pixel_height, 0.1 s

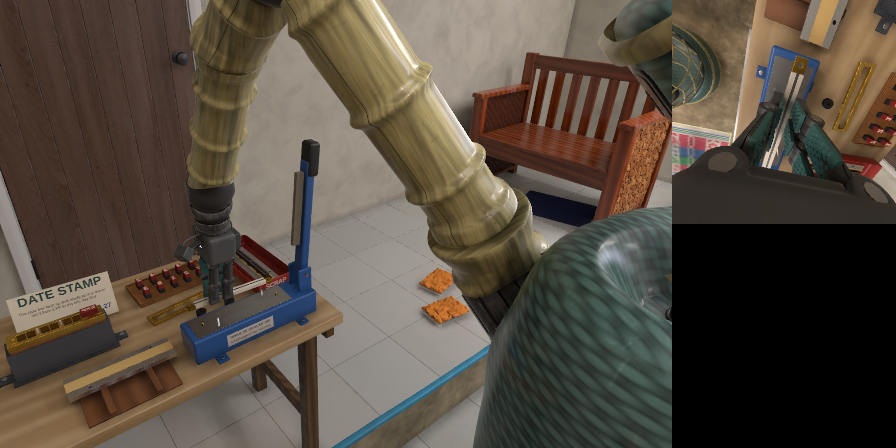R -240 559 782, -6 100 3, -61 -6 79, 13. Base. Camera 695, 0 46 89, 100 0 0

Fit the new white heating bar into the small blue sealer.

R225296112497500493494 B500500500
